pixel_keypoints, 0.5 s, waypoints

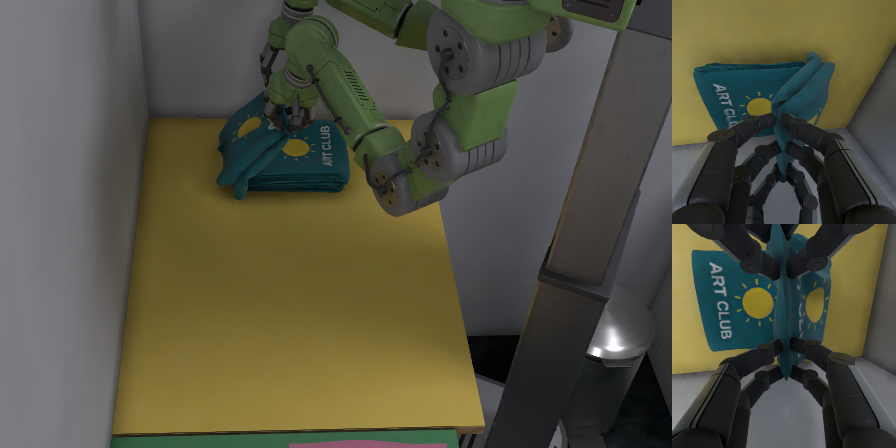R -109 -281 1881, -22 74 64, -97 -11 -21, 1, tips 16 -6 147, 18 12 147, -18 11 146, -18 -7 146. L -101 -204 1802, -24 40 88, -97 -11 -22, 1, tips 19 1 147, 18 -16 146, -18 -8 148, -18 8 147. Base. Camera 1293, 6 -71 -70

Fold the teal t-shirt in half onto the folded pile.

R460215502452293501444290502t502533478i500456468m500457469r500540469 L463293502446342502454343501t500469478i500543471m500547462r500456466 B500500500
